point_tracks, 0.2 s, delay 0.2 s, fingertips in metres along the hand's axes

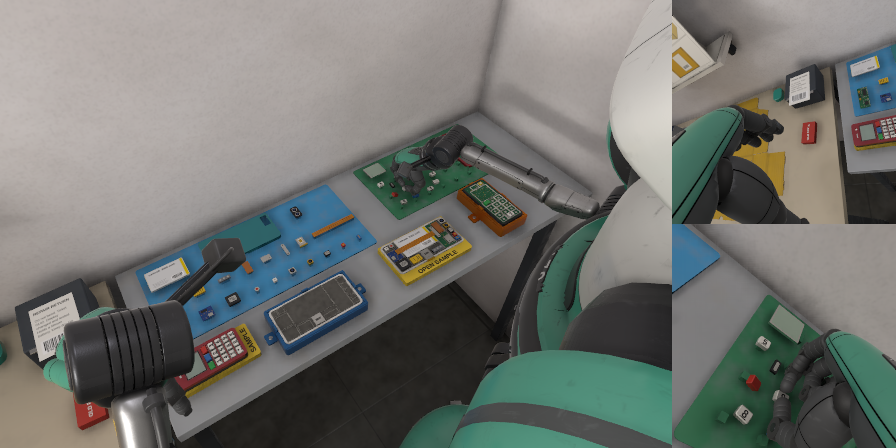R 164 -84 1133, 3 66 75, -54 -62 57, 0, tips 18 35 106, 19 56 108, 7 44 68, -9 40 60, -21 40 55. L -202 156 500, 3 66 75, 83 40 -39, 96, tips 15 12 123, 21 -106 124, 4 -106 125, -12 -107 122, -28 -104 102. Base. Camera 812, -3 -66 -75
0: (408.9, 147.9, 1.043)
1: (407.4, 189.9, 1.127)
2: (402.1, 184.9, 1.139)
3 thumb: (0.018, 0.035, 0.106)
4 index: (0.019, 0.056, 0.108)
5 middle: (0.007, 0.044, 0.068)
6 ring: (-0.009, 0.040, 0.060)
7 little: (-0.021, 0.040, 0.055)
10: (92.6, 313.6, 0.410)
11: (180.0, 403.7, 0.478)
12: (104.3, 345.4, 0.522)
13 thumb: (0.015, 0.012, 0.123)
14 index: (0.021, -0.106, 0.124)
15 middle: (0.004, -0.106, 0.125)
16 ring: (-0.012, -0.107, 0.122)
17 little: (-0.028, -0.104, 0.102)
base: (0.000, 0.000, 0.000)

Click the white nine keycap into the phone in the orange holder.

0: (410.2, 144.2, 1.034)
1: (408.6, 186.7, 1.118)
2: (403.3, 181.8, 1.130)
3 thumb: (0.018, 0.041, 0.104)
4 index: (0.020, 0.052, 0.106)
5 middle: (0.007, 0.044, 0.065)
6 ring: (-0.010, 0.041, 0.057)
7 little: (-0.021, 0.041, 0.052)
10: (92.6, 313.5, 0.410)
11: (180.0, 403.5, 0.478)
12: (104.3, 345.3, 0.523)
